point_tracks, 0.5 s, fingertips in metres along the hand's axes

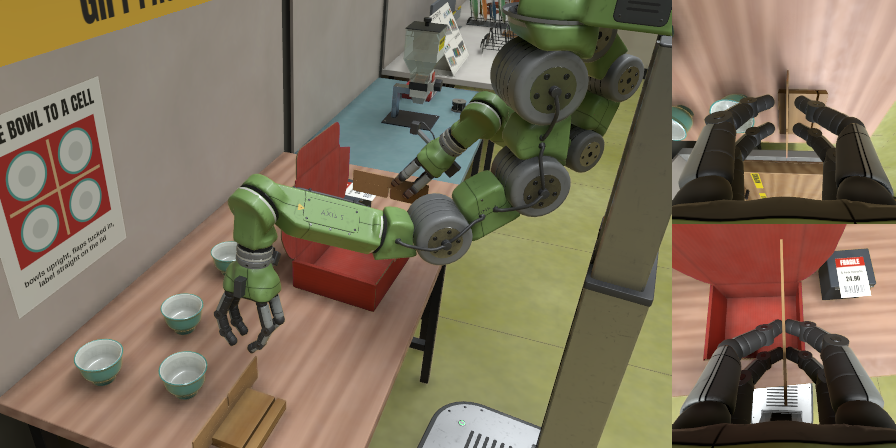R 152 -85 1359, -58 53 62, 43 -45 78, 0, tips 18 -6 145, 18 6 146, -18 6 146, -18 -6 146. L -154 197 1048, -12 91 39, 92 26 -31, 22, tips 18 19 146, 18 -19 146, -18 -19 146, -18 19 146. Base. Camera 830, 3 -86 -51
0: (438.2, 153.8, 1.284)
1: (400.4, 187.3, 1.351)
2: (403.4, 183.8, 1.367)
3 thumb: (0.018, -0.006, 0.145)
4 index: (0.018, 0.006, 0.146)
5 middle: (-0.018, 0.006, 0.146)
6 ring: (-0.018, -0.006, 0.146)
10: (251.6, 275.4, 1.001)
11: (257.3, 339.2, 1.042)
12: (236.7, 331.7, 1.055)
13 thumb: (0.018, 0.019, 0.146)
14 index: (0.018, -0.019, 0.146)
15 middle: (-0.018, -0.019, 0.146)
16 ring: (-0.018, 0.019, 0.146)
base: (0.000, 0.000, 0.000)

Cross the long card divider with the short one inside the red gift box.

0: (438.3, 154.0, 1.284)
1: (400.4, 187.6, 1.350)
2: (403.5, 183.9, 1.367)
3 thumb: (0.018, 0.018, 0.130)
4 index: (0.018, -0.029, 0.120)
5 middle: (-0.018, -0.029, 0.120)
6 ring: (-0.018, 0.029, 0.121)
10: (248.9, 284.9, 1.007)
11: (254.8, 350.8, 1.038)
12: (233.7, 344.2, 1.051)
13 thumb: (0.018, 0.018, 0.146)
15 middle: (-0.018, -0.019, 0.147)
